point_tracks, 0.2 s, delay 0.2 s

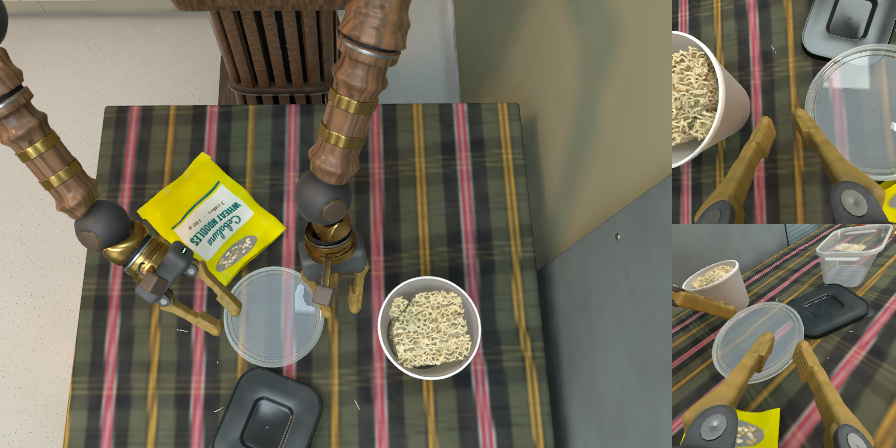R -166 133 879, 74 62 26, -68 69 25, 26. L 7 117 890, 11 73 68, -98 18 -4, 24. Camera 961, -1 -30 -95
0: (154.9, 264.4, 0.847)
1: (231.6, 303.9, 0.873)
2: (211.8, 324.4, 0.884)
10: (330.3, 245.2, 0.809)
11: (324.9, 304.9, 0.889)
12: (353.9, 299.5, 0.891)

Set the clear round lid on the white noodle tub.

0: (165.1, 247.0, 0.773)
1: (246.8, 293.5, 0.799)
2: (224.8, 314.7, 0.810)
10: (356.4, 233.6, 0.735)
11: (343.4, 300.0, 0.815)
12: (376.3, 295.5, 0.817)
